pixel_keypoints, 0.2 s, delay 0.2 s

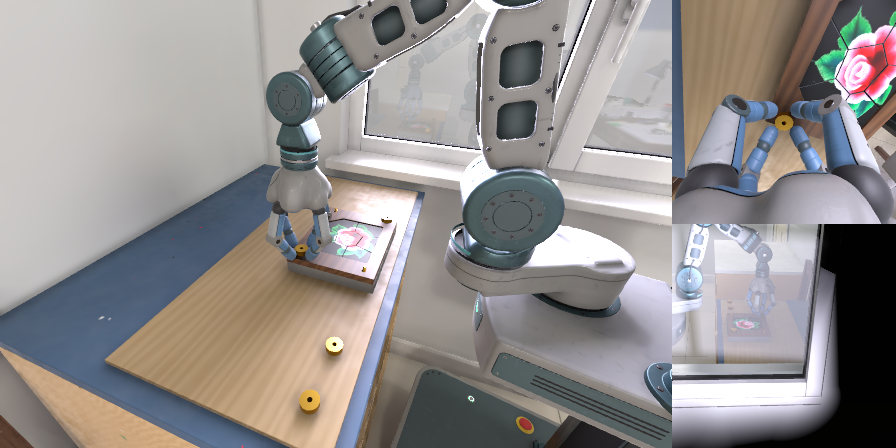R -65 41 572, -4 86 51, 73 37 -57, 31, tips 0 -25 157, 25 0 157, 0 25 157, -25 0 157. Base. Camera 393, 4 -86 -51

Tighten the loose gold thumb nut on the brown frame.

R463443497457524494473538501t500504500i496500500m500496500r504500500
